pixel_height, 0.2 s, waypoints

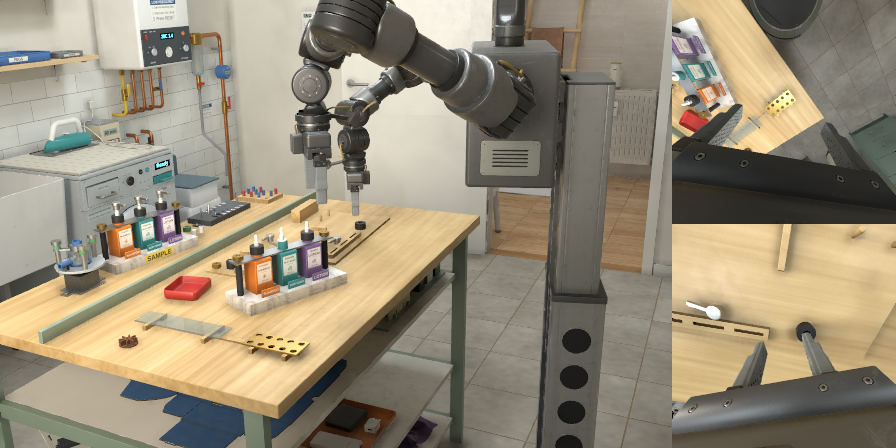R 38 626 2117, 0 100 0, 0 0 100, 50. L -51 374 1405, 0 100 0, 20 0 -98, 110. Base. Camera 709, -1 30 95, 100 3 0

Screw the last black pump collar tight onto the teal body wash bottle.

R358210067500487500500 L315189335 B500500500
